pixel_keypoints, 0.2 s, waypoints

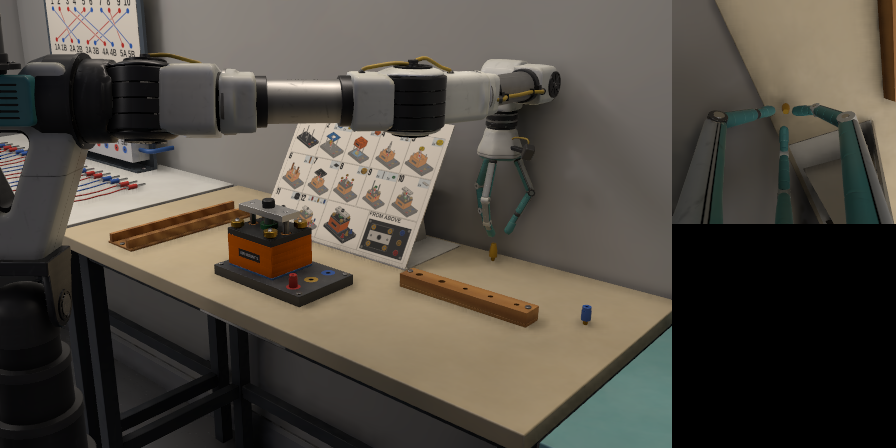R 318 8 1474, 2 95 31, -100 0 7, 30, tips 0 -22 200, 18 10 199, -18 11 199. Base. Camera 532, -1 -95 -31

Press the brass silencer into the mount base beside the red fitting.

R661439507671526507643526506t500500500i500500500m500500500 B500501500
